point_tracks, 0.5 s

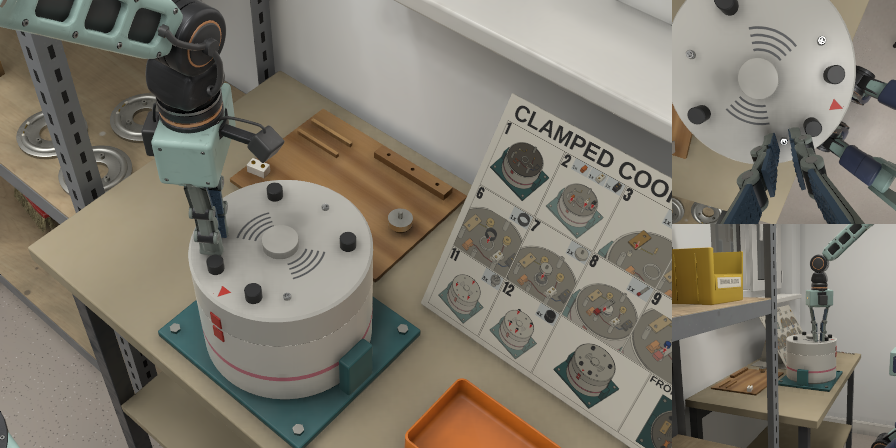R -138 8 1102, 2 66 75, -13 75 -65, 15. Base. Camera 1754, -2 -66 -75
0: (198.4, 154.6, 1.011)
1: (215.2, 218.6, 1.113)
2: (208.4, 242.4, 1.090)
base: (0.000, 0.000, 0.000)

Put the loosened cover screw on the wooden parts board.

0: (198.6, 154.5, 1.011)
1: (227.2, 226.0, 1.105)
2: (196.7, 234.7, 1.098)
